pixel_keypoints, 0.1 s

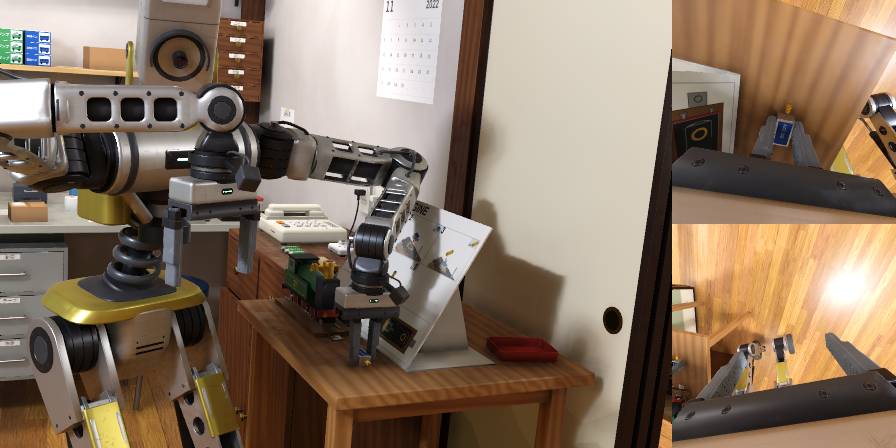R -162 59 1100, -8 98 18, -66 9 -75, 110. L 48 236 1546, -9 98 18, -91 0 -41, 23. Base. Camera 537, 7 -98 -19

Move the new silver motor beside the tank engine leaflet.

R379430500 L531599501511695499539692503 B500500500
